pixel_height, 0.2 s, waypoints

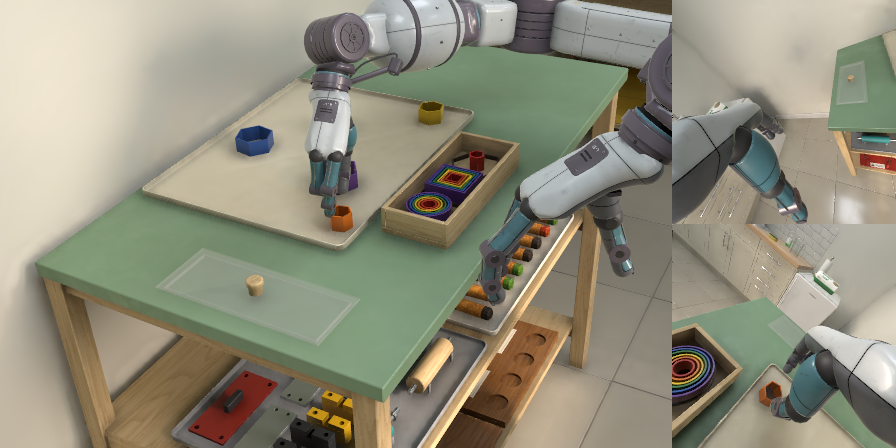R -49 773 1280, -1 100 0, -29 0 -96, 30, tips 21 23 153, 21 94 155, 9 54 93. L 202 586 787, 0 100 0, 99 0 13, 119, tips 22 14 152, 30 -130 154, 6 -130 154. Base. Camera 843, -3 54 84, 100 6 0

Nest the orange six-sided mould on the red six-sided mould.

R333193070500500500499t500500500i500500499m500500500 L556270257 B497500500
